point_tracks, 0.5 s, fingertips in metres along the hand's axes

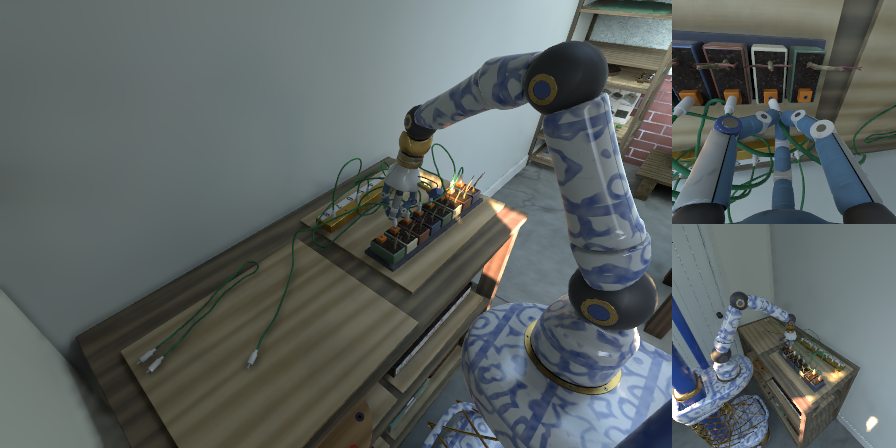R 147 -28 945, -16 78 60, -95 4 -31, 2, tips 0 -14 146, 6 1 148, -6 1 147. Base. Camera 1537, -3 -78 -63
0: (403.8, 172.8, 0.873)
1: (394.8, 212.3, 0.948)
2: (387.3, 212.6, 0.942)
3 thumb: (0.000, -0.014, 0.146)
4 index: (0.006, 0.001, 0.148)
5 middle: (-0.006, 0.001, 0.147)
base: (0.000, 0.000, 0.000)

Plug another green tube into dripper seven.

0: (401.9, 175.4, 0.881)
1: (393.6, 214.4, 0.957)
2: (385.3, 214.8, 0.949)
3 thumb: (0.000, -0.005, 0.141)
4 index: (-0.011, -0.006, 0.137)
5 middle: (0.011, -0.006, 0.137)
